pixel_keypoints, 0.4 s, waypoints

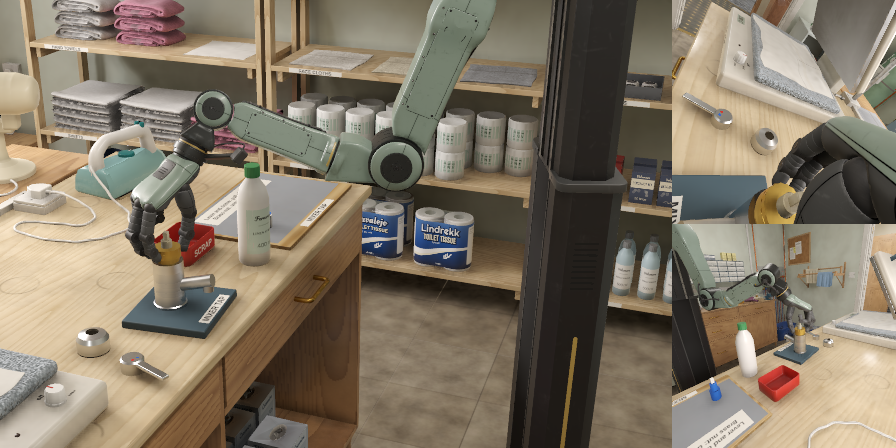R -305 42 1717, -1 92 40, -77 25 -59, 42, tips 20 25 148, 31 86 149, 8 86 149, -14 49 75. Camera 850, 1 -92 -40

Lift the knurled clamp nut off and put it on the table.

R326436498342523497321534500t501526494i499489497m500489496r500501497
